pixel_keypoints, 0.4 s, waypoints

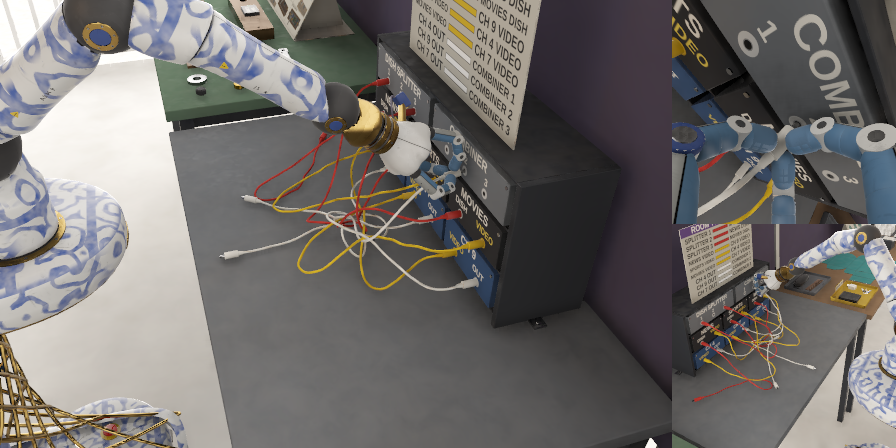R 192 -83 1085, 78 33 54, 53 12 -84, 10, tips 0 -14 132, 10 5 132, -12 7 133. Base. Camera 1628, -1 -80 -60

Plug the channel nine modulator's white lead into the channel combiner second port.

R566384500614427496623428504t500505496i496499497m508493493 B500500500
